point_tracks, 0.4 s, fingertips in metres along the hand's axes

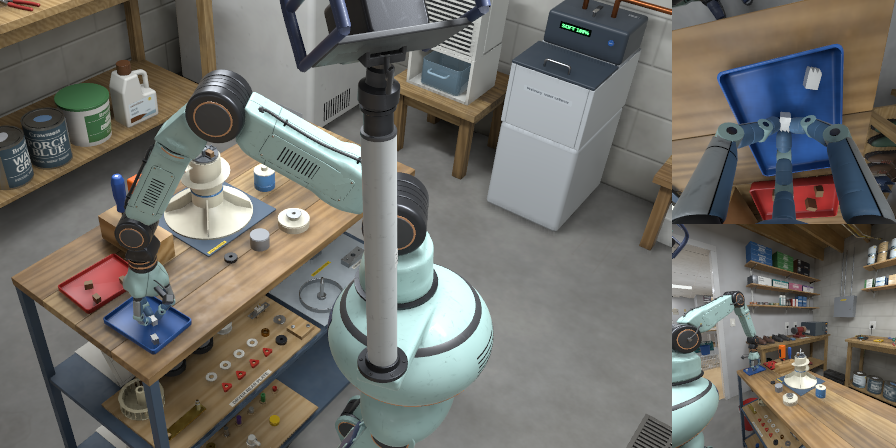R -407 201 1707, -3 78 62, -98 10 -18, 6, tips 0 -12 145, 10 8 145, -7 4 143. Base. Camera 2045, 3 -78 -63
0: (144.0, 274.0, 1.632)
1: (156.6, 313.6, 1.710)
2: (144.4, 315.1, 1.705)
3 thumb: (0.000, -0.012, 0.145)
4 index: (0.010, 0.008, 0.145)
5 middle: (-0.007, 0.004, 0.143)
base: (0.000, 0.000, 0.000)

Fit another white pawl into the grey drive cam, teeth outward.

0: (143.0, 268.2, 1.622)
1: (154.2, 308.4, 1.699)
2: (144.9, 309.6, 1.695)
3 thumb: (0.000, -0.007, 0.143)
4 index: (0.005, 0.000, 0.141)
5 middle: (-0.005, 0.003, 0.142)
